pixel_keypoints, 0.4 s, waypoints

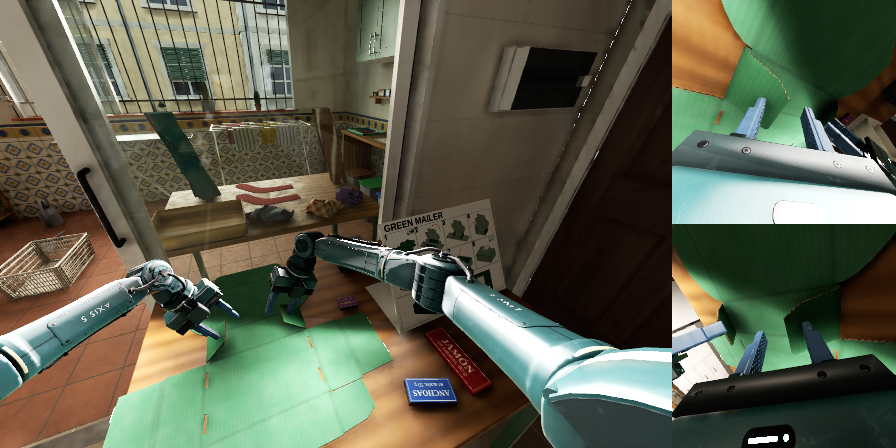R -150 227 645, -42 85 30, 82 22 53, 50. L -279 250 603, 44 68 58, 64 -69 34, 50. Base. Camera 583, 0 -87 -50

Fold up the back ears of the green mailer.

R456590520427640519448642512 L362625540408640535388674538 B500500500
